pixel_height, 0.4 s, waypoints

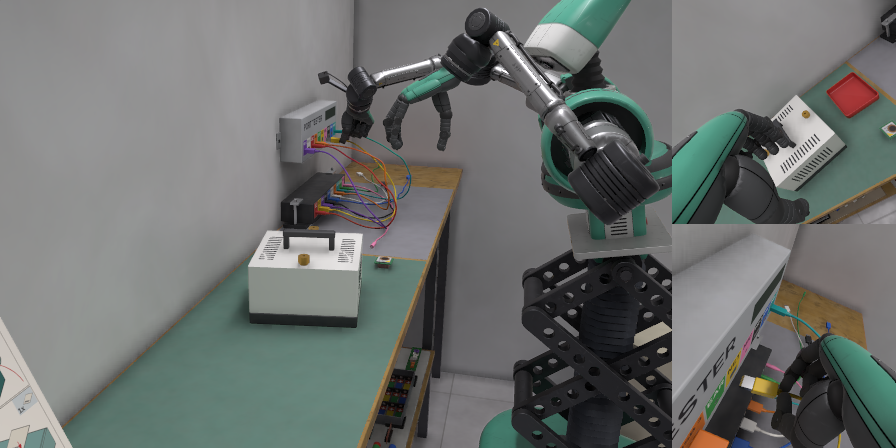R 24 357 1832, -29 95 12, 28 -4 96, 0, tips 16 38 106, 19 52 109, 7 45 63, -10 43 56, -22 42 50. L 151 231 1211, 0 100 0, 97 0 -26, 61, tips 15 -9 125, 21 -85 126, 4 -85 125, -12 -86 122, -27 -87 110. Base. Camera 538, 0 30 95, 100 -1 0

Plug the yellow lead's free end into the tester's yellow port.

R342143182t502506497i501494496m500500500r500500500l500500500 L419141308500500500501t500500500i500501500m500500500r500500500l500500500 B500500500
